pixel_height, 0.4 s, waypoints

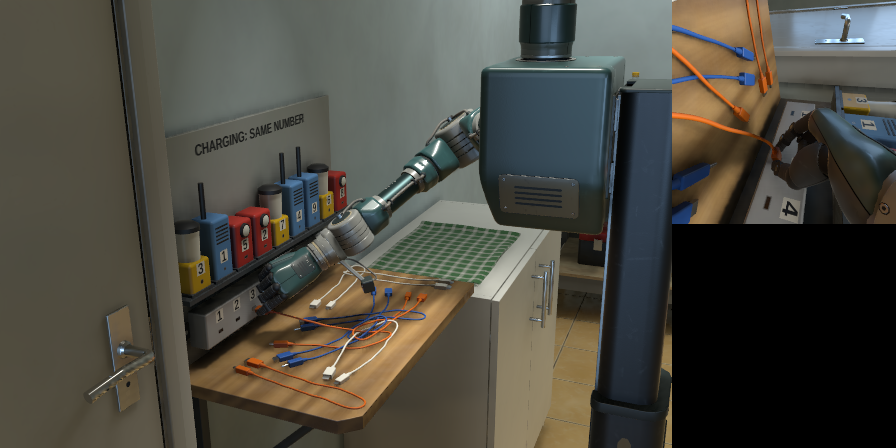R -159 559 1298, -69 65 31, -46 -6 -89, 3, tips 16 34 124, 21 59 125, 7 45 63, -10 43 56, -22 42 51. Base. Camera 625, -1 29 96, 100 3 0

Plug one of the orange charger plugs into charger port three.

R261304068491503500497t504524490i499478490m500500500r500500500l500500500 B500500500
